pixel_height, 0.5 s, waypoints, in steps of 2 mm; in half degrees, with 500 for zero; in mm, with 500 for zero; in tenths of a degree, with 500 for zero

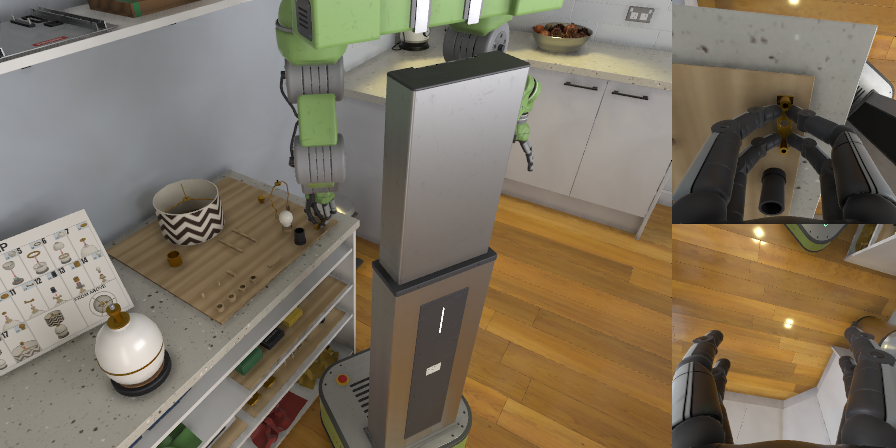R 554 796 1359, 0 100 0, -94 0 34, 126, tips 18 -74 147, 18 74 147, -18 74 147, -18 -74 147. L -75 943 1248, 0 100 0, 85 0 -52, 2, tips 18 8 146, 18 -10 146, -18 -10 147, -18 11 147. Base. Camera 1734, -2 61 79, 100 3 0

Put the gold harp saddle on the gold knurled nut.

R506161469500500500500i500500500m500500500r500500500 L276187459501471500498t500495498i500509497m500510496r500489495 B500500500
